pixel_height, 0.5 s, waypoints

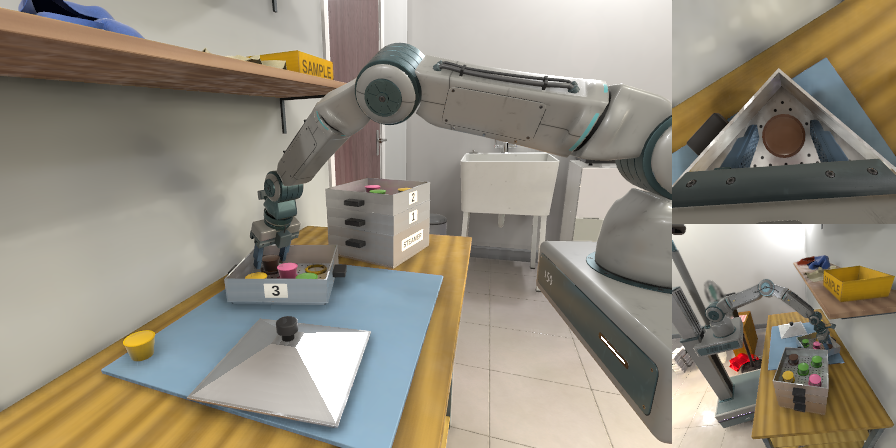R -183 333 889, -28 90 33, 76 0 65, 63. Camera 382, -1 27 96, 100 4 0

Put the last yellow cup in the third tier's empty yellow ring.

R259244098500495500500
